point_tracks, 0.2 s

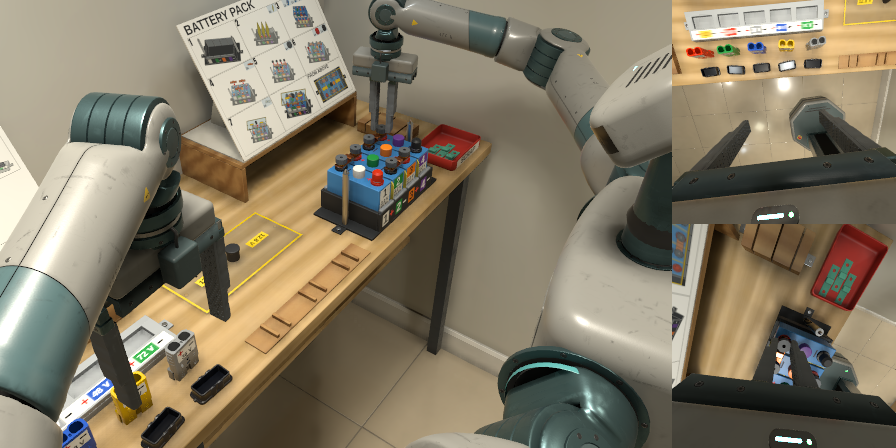R 102 -221 1363, 0 79 61, 93 22 -29, 22. L -171 134 655, 0 79 62, 53 -53 67, 128. Base. Camera 803, 0 -79 -62
0: (383.5, 73.5, 1.289)
1: (371.8, 122.3, 1.369)
2: (389.9, 125.7, 1.357)
10: (156.0, 264.6, 0.580)
11: (220.9, 305.3, 0.704)
12: (123.9, 397.1, 0.605)
base: (0.000, 0.000, 0.000)

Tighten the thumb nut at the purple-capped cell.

0: (383.4, 73.6, 1.289)
1: (378.2, 122.1, 1.369)
2: (383.6, 125.8, 1.356)
10: (156.1, 264.7, 0.581)
11: (220.9, 305.3, 0.704)
12: (124.0, 397.1, 0.605)
